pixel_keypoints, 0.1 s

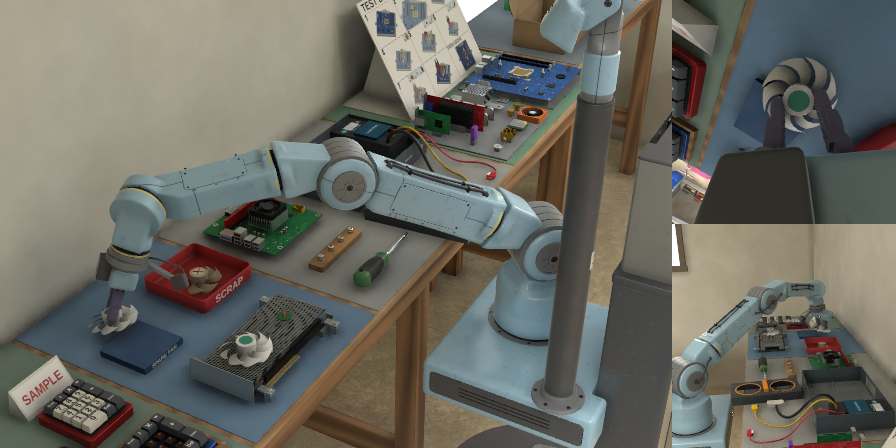R -366 144 1624, -31 90 32, -22 -39 89, 30. Camera 1017, -2 -85 -52

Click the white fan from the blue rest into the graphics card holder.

R302504488285607497285599481
